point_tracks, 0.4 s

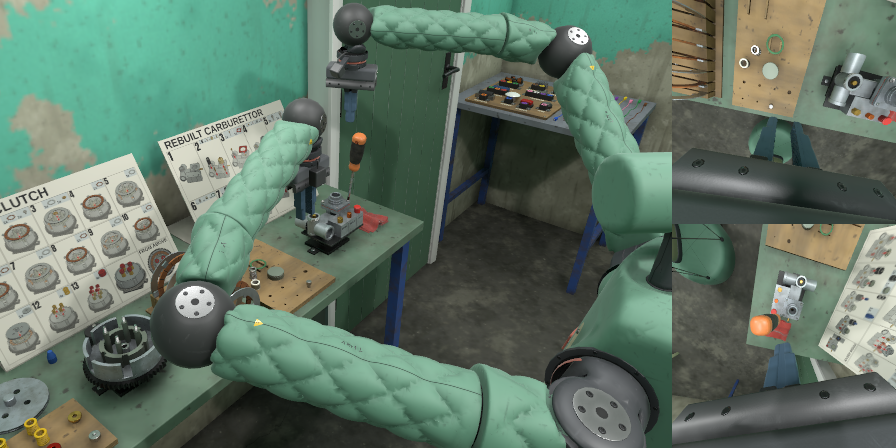R 34 -255 1299, -2 84 54, -98 -11 14, 0. L -67 -28 1202, -2 85 52, 62 -40 68, 21. Base. Camera 1626, 2 -86 -52
0: (351.0, 64.5, 1.234)
1: (353.5, 115.5, 1.297)
2: (345.1, 114.7, 1.300)
10: (303.8, 159.9, 1.140)
11: (310.5, 206.6, 1.216)
12: (298.3, 213.8, 1.188)
base: (0.000, 0.000, 0.000)

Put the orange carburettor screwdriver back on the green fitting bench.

0: (355.4, 68.3, 1.217)
1: (357.1, 117.4, 1.292)
2: (348.9, 118.1, 1.288)
10: (303.7, 160.0, 1.140)
11: (310.4, 206.6, 1.217)
12: (298.2, 213.8, 1.189)
